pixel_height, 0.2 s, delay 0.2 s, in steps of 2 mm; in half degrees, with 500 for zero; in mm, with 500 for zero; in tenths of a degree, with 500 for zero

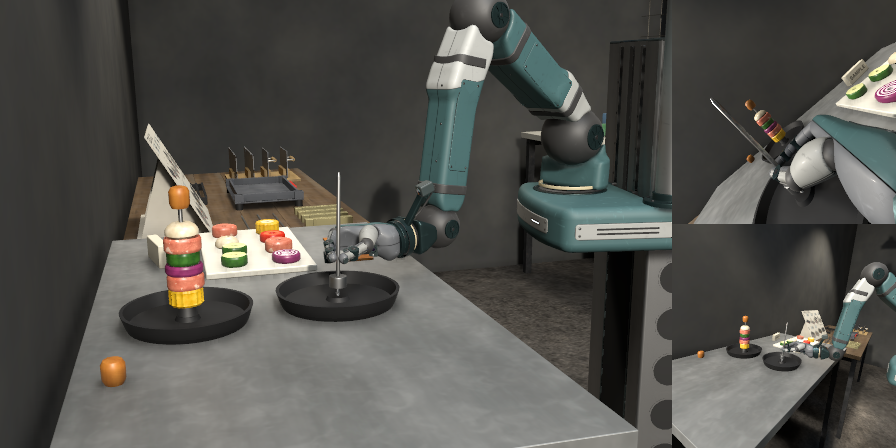R -3 281 1063, -28 10 -95, -96 0 29, 0, tips 16 38 124, 16 54 125, 6 44 63. Base. Camera 1200, -1 21 98, 100 3 0

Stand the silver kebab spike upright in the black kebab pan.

R338260456500500500500t501509497i501491497m500500500
